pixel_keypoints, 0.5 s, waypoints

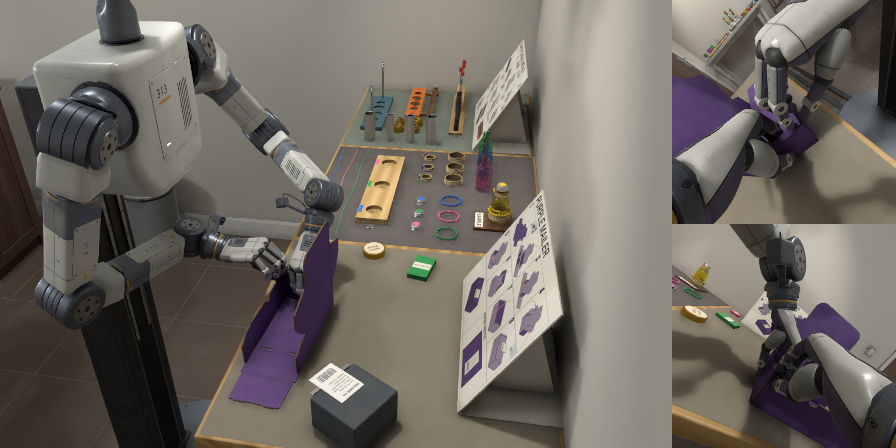R -131 115 1466, 63 72 29, 74 -45 -50, 5, tips 15 35 125, 21 60 126, 5 49 112, -11 47 107, -26 47 96. L -73 150 1482, 4 85 53, 38 -51 77, 4, tips 16 -39 123, 21 -58 125, 4 -57 123, -12 -56 120, -27 -61 109. Base. Camera 1765, -3 -85 -53

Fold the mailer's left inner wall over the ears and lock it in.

R409525505439585507449576504t499499500i500499499m499503505r500503505l497500503 L464532502469592500466599504t500485494i499511496m500507497r499500500l500500500 B500500500
